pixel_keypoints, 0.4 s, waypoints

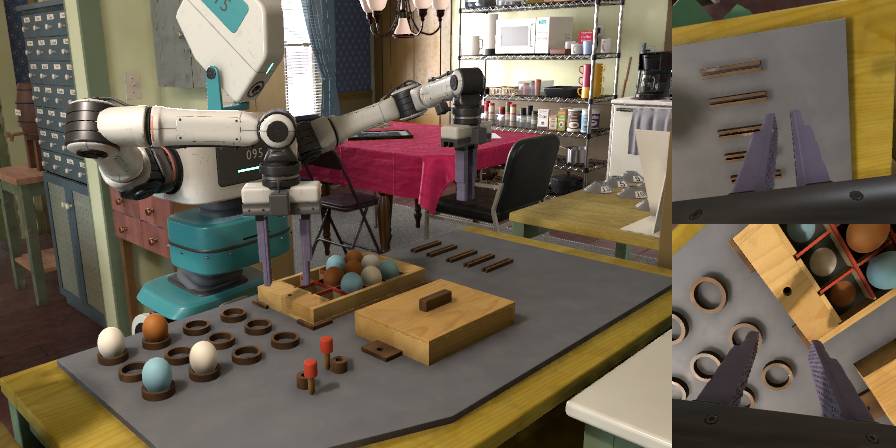R -85 93 1173, 4 96 27, 100 -3 -6, 56. L 303 -69 1576, 4 96 26, 74 -20 64, 16. Base. Camera 494, -3 -96 -26

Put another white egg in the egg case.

R389512391371622394419620394 L628379500 B500500500
